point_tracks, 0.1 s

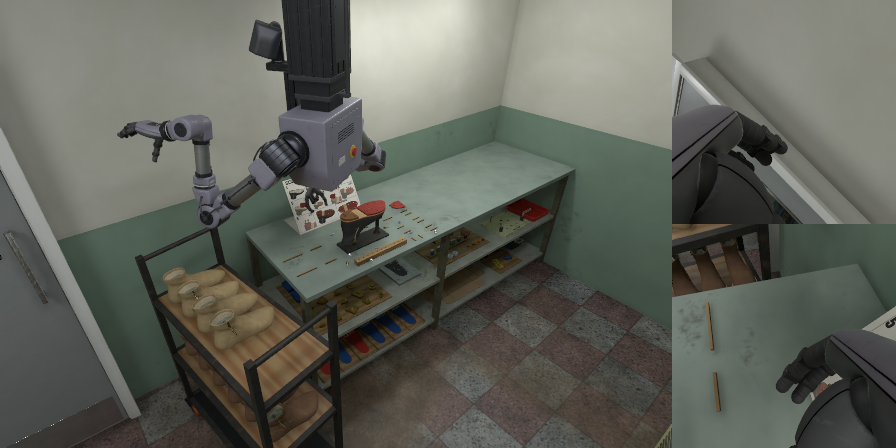R -89 -88 2107, 44 89 9, -87 41 26, 67, tips 15 6 124, 24 88 125, 5 88 125, -11 40 66, -27 38 59. L -654 -262 1379, -62 60 50, 71 70 5, 96, tips 15 12 123, 26 -105 124, 5 -106 125, -16 -106 122, -40 -102 103. Base. Camera 1232, -3 -84 -54
0: (307.3, 185.1, 2.097)
1: (325.1, 202.4, 2.096)
2: (310.5, 209.5, 2.118)
3: (0.015, 0.006, 0.124)
4: (0.024, 0.088, 0.125)
5: (0.005, 0.088, 0.125)
6: (-0.011, 0.040, 0.066)
7: (-0.027, 0.038, 0.059)
10: (155.6, 119.6, 1.319)
11: (153.8, 157.6, 1.382)
12: (128.6, 133.2, 1.376)
13: (0.015, 0.012, 0.123)
14: (0.026, -0.105, 0.124)
15: (0.005, -0.106, 0.125)
16: (-0.016, -0.106, 0.122)
17: (-0.040, -0.102, 0.103)
base: (0.000, 0.000, 0.000)

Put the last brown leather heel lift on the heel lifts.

0: (307.8, 185.1, 2.098)
1: (325.5, 202.5, 2.096)
2: (310.9, 209.6, 2.121)
10: (155.6, 119.7, 1.319)
11: (153.8, 157.7, 1.382)
12: (128.6, 133.3, 1.376)
